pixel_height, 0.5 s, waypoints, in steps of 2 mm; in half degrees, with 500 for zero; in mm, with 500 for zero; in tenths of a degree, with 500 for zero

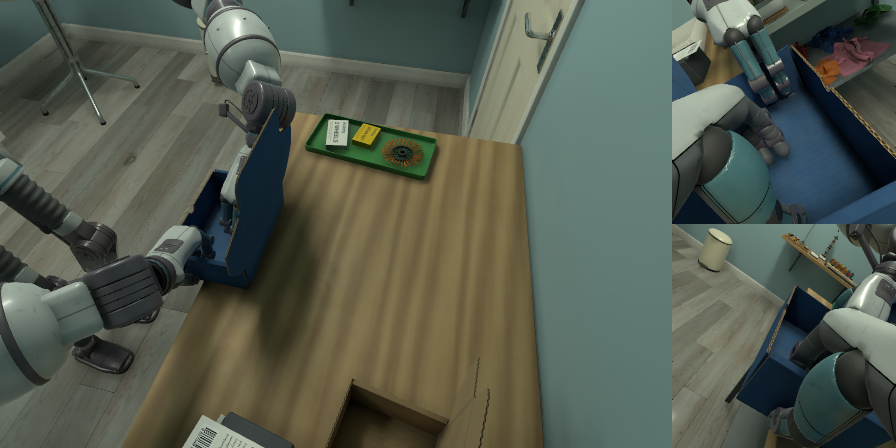R -275 698 443, 5 98 19, 20 -20 96, 15, tips 21 41 153, 30 76 155, 6 76 155. L -201 706 585, -10 100 1, 25 2 97, 57, tips 22 -20 153, 30 -98 154, 6 -98 154. Base. Camera 1529, 0 78 63, 100 0 0

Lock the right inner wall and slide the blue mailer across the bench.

R195269415502500500485t504535485i499477491m501488495 L243218406499500501501t500501500i500501500m500500501 B501500500
